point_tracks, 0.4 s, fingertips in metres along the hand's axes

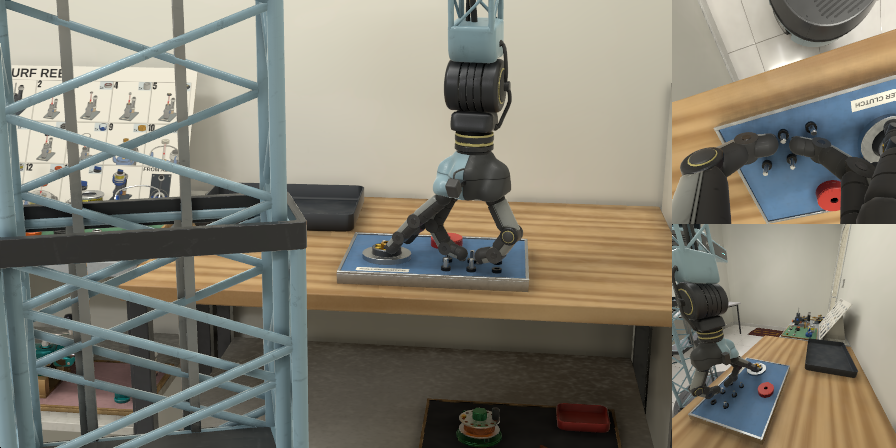R 213 56 1769, 1 96 28, -88 -13 46, 13, tips 0 -19 158, 30 124 157, 0 17 160, -30 125 157. Camera 580, -1 -96 -28
0: (472.1, 184.5, 1.736)
1: (479.7, 259.7, 1.762)
2: (460.4, 256.8, 1.777)
3 thumb: (0.000, -0.019, 0.158)
4 index: (0.030, 0.124, 0.157)
5 middle: (0.000, 0.017, 0.160)
6 ring: (-0.030, 0.125, 0.157)

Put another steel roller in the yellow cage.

0: (472.1, 184.5, 1.736)
1: (476.0, 259.1, 1.764)
2: (464.1, 257.4, 1.774)
3 thumb: (0.000, -0.013, 0.158)
5 middle: (0.000, 0.009, 0.160)
6 ring: (-0.030, 0.124, 0.157)
